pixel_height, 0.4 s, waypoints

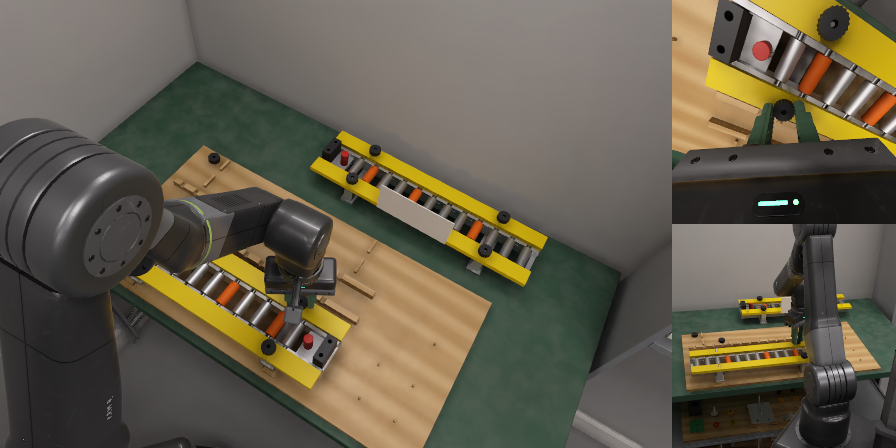R -9 816 367, 0 100 1, -100 0 0, 25. Base. Camera 905, 5 84 54, 100 -6 0

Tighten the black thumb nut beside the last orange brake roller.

R299300089499598500476 B500500500
